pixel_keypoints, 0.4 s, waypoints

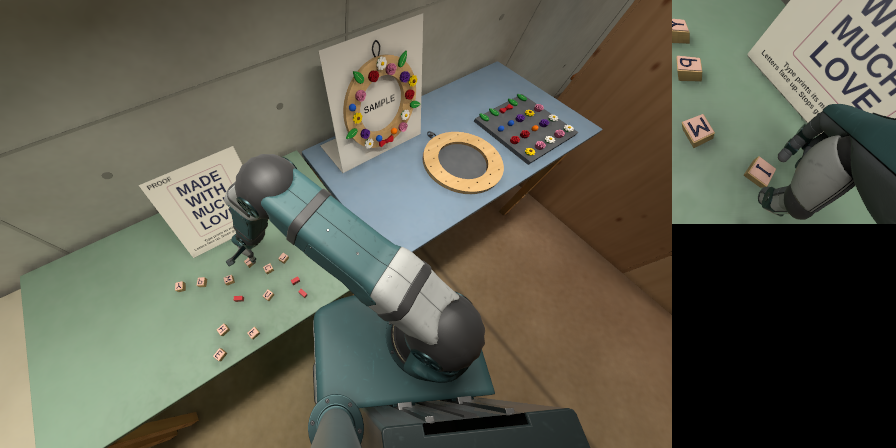R -298 110 962, 9 67 74, -68 -50 54, 21, tips 15 22 124, 15 72 125, 7 44 74. Base. Camera 945, 0 -49 -87

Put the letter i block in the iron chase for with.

R400518514415554516411546510t500504500i500495500m500500500 B500500500
